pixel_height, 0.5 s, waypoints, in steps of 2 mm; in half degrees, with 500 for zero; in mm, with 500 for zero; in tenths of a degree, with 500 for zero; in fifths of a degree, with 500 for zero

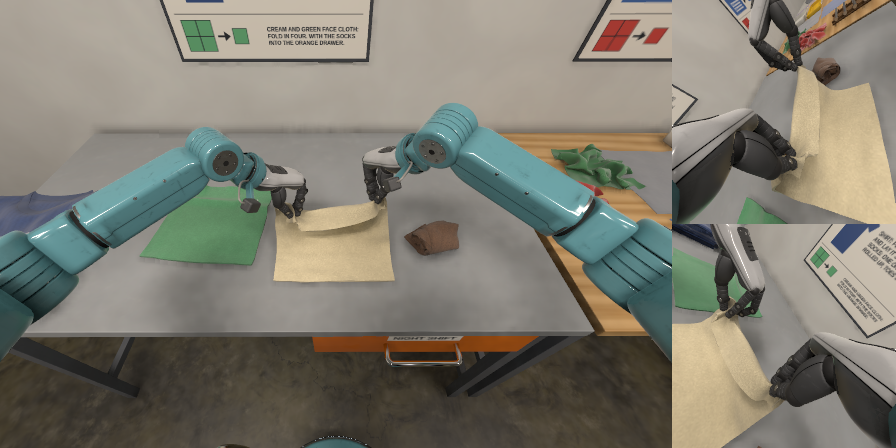R 82 412 444, -1 100 3, -52 -3 85, 0, tips 15 36 125, 21 48 125, 5 50 126. L -96 455 437, 2 100 2, -74 3 -67, 2, tips 16 -40 124, 21 -55 127, 4 -59 123. Base. Head 0 49. Camera 1398, 0 75 66, 100 0 0

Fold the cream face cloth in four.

R372195479500499500500t505540479i497474485m500486491 L294210458500500500499t504463478i497530484m500506497 B500500500
